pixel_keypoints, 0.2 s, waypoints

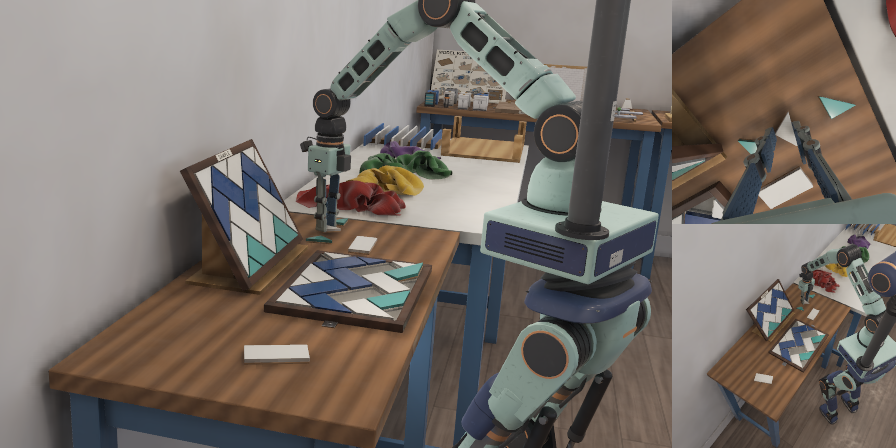R -23 -8 1849, -5 96 28, 52 -22 82, 30. Base. Camera 554, 4 -96 -29

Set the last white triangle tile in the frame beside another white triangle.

R492407474488486474492479474 B499500500
